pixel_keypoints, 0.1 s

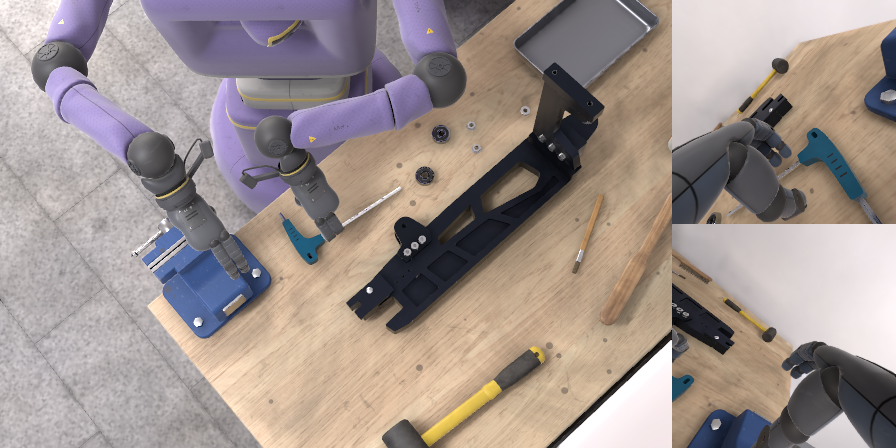R -184 37 1590, 19 47 86, 52 69 -50, 83, tips 17 -11 104, 26 92 107, 7 92 107. L -29 -9 1742, 12 31 94, -64 -71 32, 40, tips 17 -12 105, 26 -68 107, 7 -68 107. Camera 1672, -8 -34 -94

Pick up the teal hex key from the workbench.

R365479500 L470473496470491496490523496t500500500i500500500m500501500
